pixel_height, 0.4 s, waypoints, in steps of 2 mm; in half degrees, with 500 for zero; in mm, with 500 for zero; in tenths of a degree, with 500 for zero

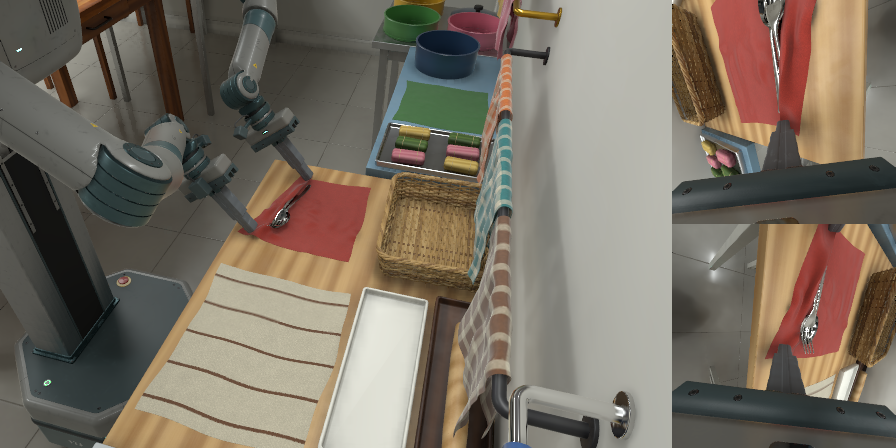R -169 779 860, 59 79 -15, 77 -61 -20, 0. L -50 778 1055, 60 79 -15, -76 62 20, 0. Base. Camera 1616, 2 67 75, 100 -3 0

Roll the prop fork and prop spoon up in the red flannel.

R248225418500501500500 L303173418 B500500500
